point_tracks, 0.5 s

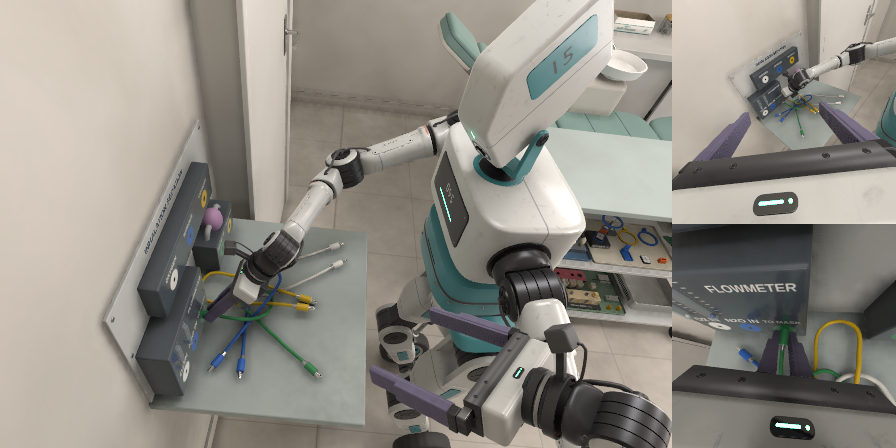R -290 207 1041, -68 60 42, 4 -55 84, 16. L 104 167 613, -70 -14 70, 68 -43 59, 128. Base. Camera 996, 10 -67 -74
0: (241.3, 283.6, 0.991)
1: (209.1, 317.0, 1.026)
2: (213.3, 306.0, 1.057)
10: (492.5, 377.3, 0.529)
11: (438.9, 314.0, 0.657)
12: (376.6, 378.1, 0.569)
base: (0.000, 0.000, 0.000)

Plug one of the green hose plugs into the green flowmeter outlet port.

0: (244.0, 284.5, 0.988)
1: (212.8, 315.8, 1.030)
2: (214.9, 309.7, 1.047)
10: (489.9, 376.9, 0.529)
11: (437.0, 313.8, 0.657)
12: (374.3, 377.8, 0.569)
base: (0.001, 0.000, -0.001)
